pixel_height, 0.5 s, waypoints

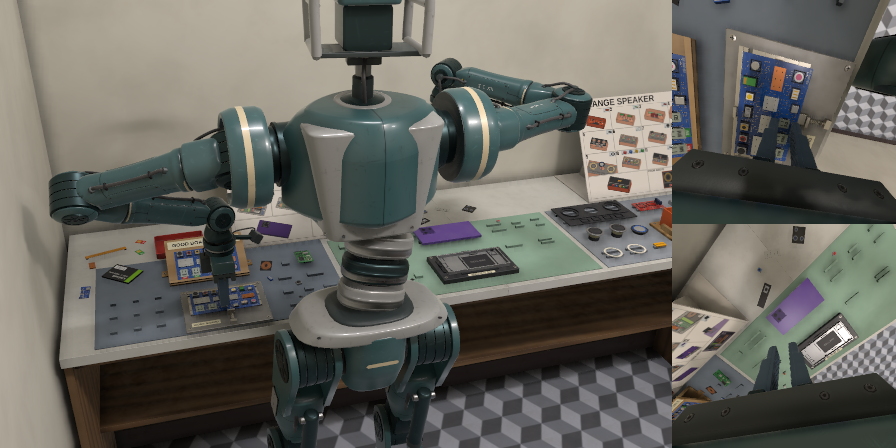R 264 712 1671, -1 100 1, 97 1 -24, 15. L -245 918 1337, 0 100 0, 27 0 -96, 17. Base. Camera 953, 0 48 88, 100 -1 0

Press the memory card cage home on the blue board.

R438153241 L223299028 B500500500
